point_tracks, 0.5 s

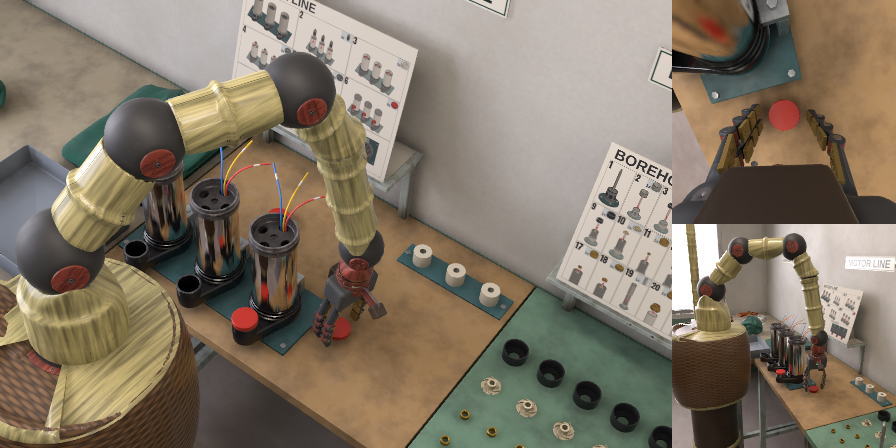R 7 200 1939, -14 58 81, 77 -45 45, 73. Base. Camera 1594, 4 -68 -73
0: (347.4, 291.5, 1.842)
1: (320.6, 334.0, 1.918)
2: (356.0, 311.0, 1.960)
base: (0.000, 0.000, 0.000)

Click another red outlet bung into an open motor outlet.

0: (347.3, 291.4, 1.842)
1: (327.4, 329.5, 1.926)
2: (349.4, 315.2, 1.952)
